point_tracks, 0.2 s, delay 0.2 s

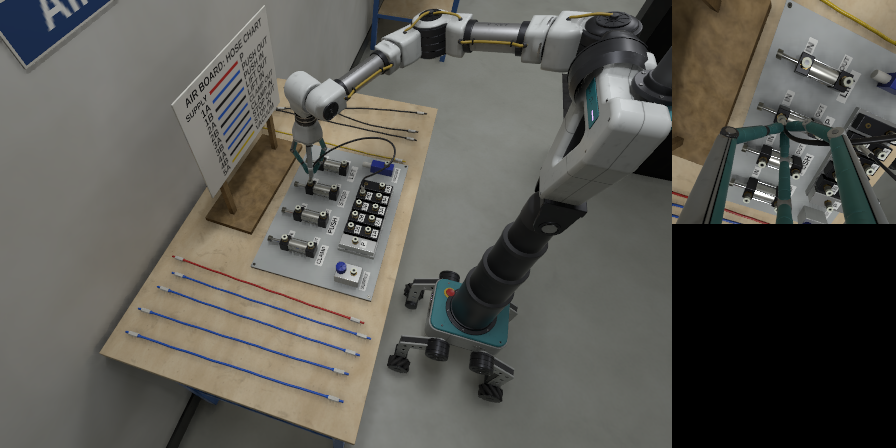R -78 -162 1178, 0 56 83, 91 34 -24, 4, tips 0 -7 200, 9 5 201, -6 4 200. Base. Camera 1841, -1 -56 -83
0: (307.3, 141.8, 1.079)
1: (306.3, 169.4, 1.181)
2: (313.2, 171.7, 1.176)
3: (0.000, -0.007, 0.200)
4: (0.009, 0.005, 0.201)
5: (-0.006, 0.004, 0.200)
base: (0.000, 0.000, 0.000)

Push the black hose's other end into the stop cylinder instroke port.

0: (305.2, 143.4, 1.086)
1: (305.0, 170.9, 1.188)
2: (310.7, 172.9, 1.183)
3: (0.000, 0.001, 0.197)
4: (-0.003, -0.002, 0.196)
5: (0.005, -0.002, 0.195)
